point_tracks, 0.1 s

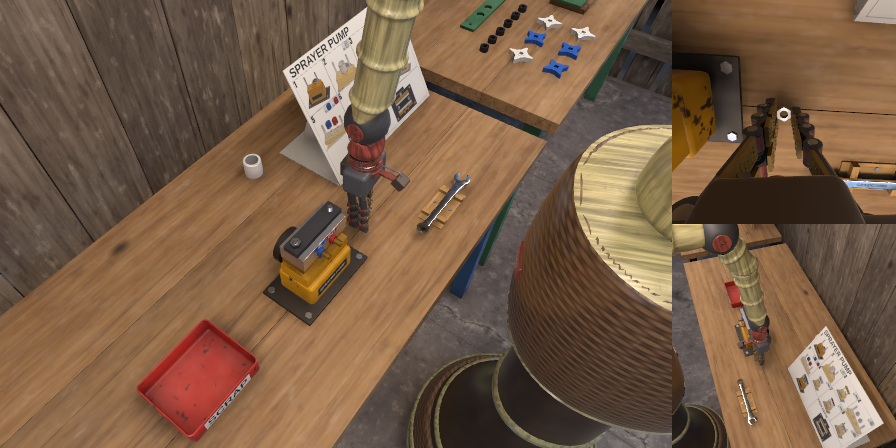R 57 -13 1095, 1 61 80, 51 -69 52, 16. Camera 902, 0 -60 -80
0: (362.9, 180.3, 1.000)
1: (357.0, 222.8, 1.086)
2: (364.9, 211.6, 1.104)

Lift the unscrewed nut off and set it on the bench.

0: (363.8, 183.8, 1.011)
1: (357.6, 224.4, 1.099)
2: (365.1, 215.7, 1.113)
